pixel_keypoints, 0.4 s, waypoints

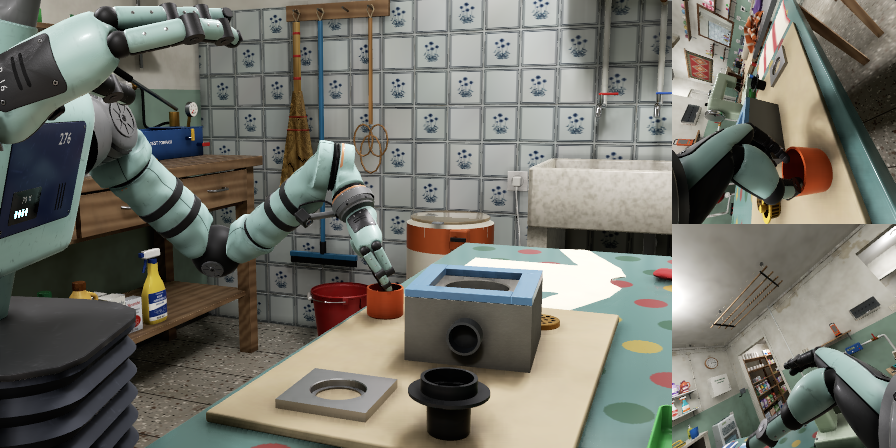R -109 -105 498, 56 -10 82, 76 -34 -55, 81, tips 13 -10 103, 18 89 104, 3 90 105. L 72 88 1133, 41 89 21, -16 -16 97, 13, tips 13 -22 104, 13 -58 105, 5 -37 62. Camera 326, -1 -99 -16

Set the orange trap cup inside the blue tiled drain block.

R164232501 L516481501543582514553597487t499522500i499479500m500500499
